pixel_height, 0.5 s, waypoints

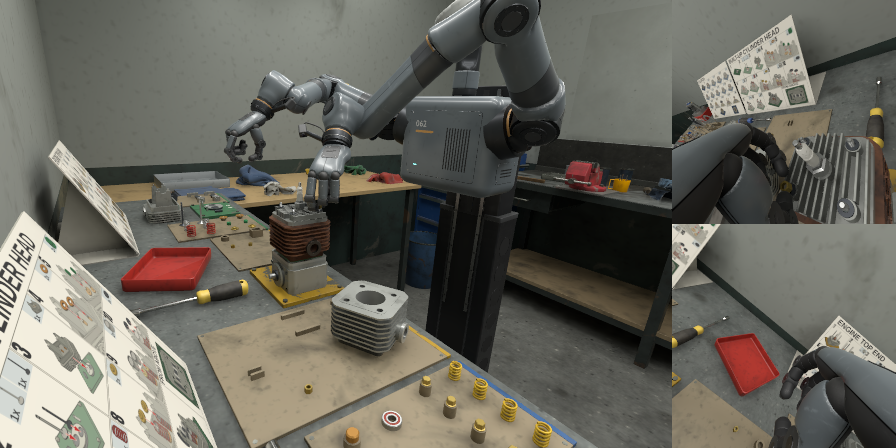R -238 143 987, 0 100 0, -83 0 -56, 9, tips 17 28 107, 26 64 109, 6 43 74, -13 40 67. L -25 200 748, 0 100 0, 20 0 98, 6, tips 17 -30 108, 25 -62 109, 6 -44 74, -13 -41 66. Base. Camera 379, 1 29 96, 100 -4 0

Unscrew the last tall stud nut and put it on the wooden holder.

R244162236t500499500i500500500m500500500r500500499 L319209178499571501500t500500500i499500500m500500500r500500500 B500500500
